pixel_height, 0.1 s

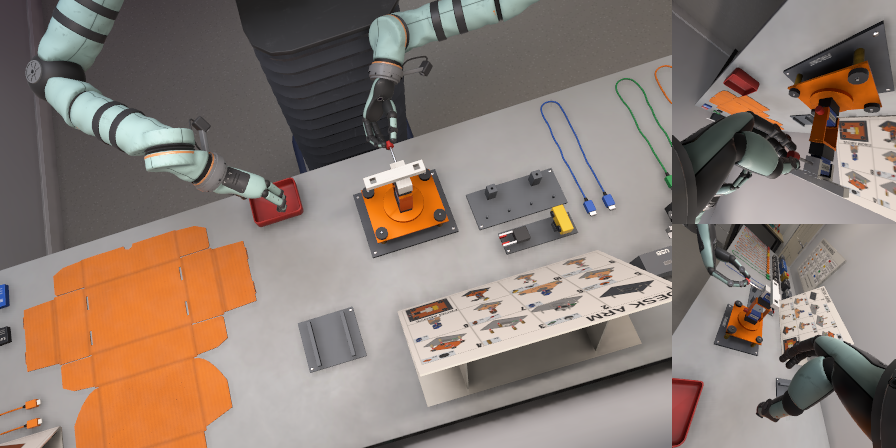R -269 883 371, 0 100 0, 95 0 -30, 60, tips 12 3 105, 20 75 105, 5 75 106. L -42 932 496, 26 -3 -97, 75 -62 22, 6, tips 13 -29 105, 20 -48 105, 5 -46 106. Base. Camera 1124, -14 93 33, 99 15 0

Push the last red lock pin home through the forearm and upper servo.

R261198242500500500501t500500500i500500500m500501500 L388143192500500500494t500493498i499503499m501504498 B500500500
